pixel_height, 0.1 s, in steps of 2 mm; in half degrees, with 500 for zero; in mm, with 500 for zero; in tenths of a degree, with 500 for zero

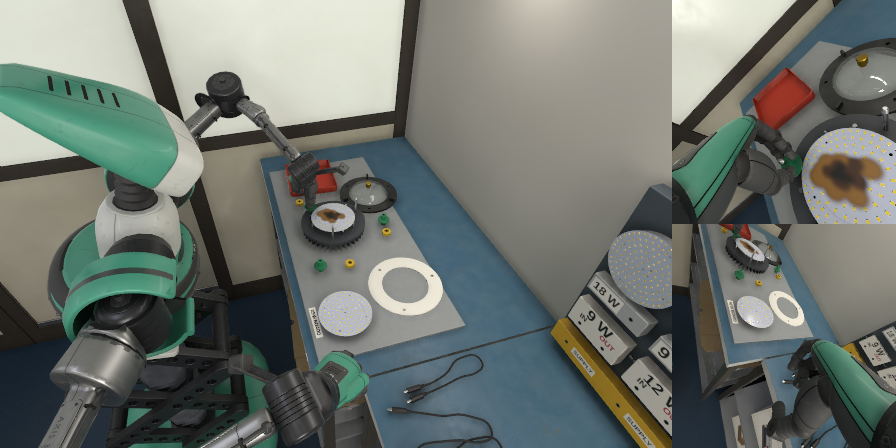R -15 648 291, 1 100 0, 50 -1 87, 29, tips 16 16 107, 16 78 107, 6 43 74, -10 40 66, -22 39 59. L -87 726 909, -1 100 1, 13 1 -99, 6, tips 15 -35 124, 24 -54 125, 7 -58 125, -10 -42 57, -22 -42 51. Base. Camera 1605, -1 67 74, 100 1 0

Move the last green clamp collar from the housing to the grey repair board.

R331395479500500500501t500500501i500500500m500500500r500500500l500500500 L309201441499548500494t502486495i498508497m499508496r500498499l500500500 B500500500
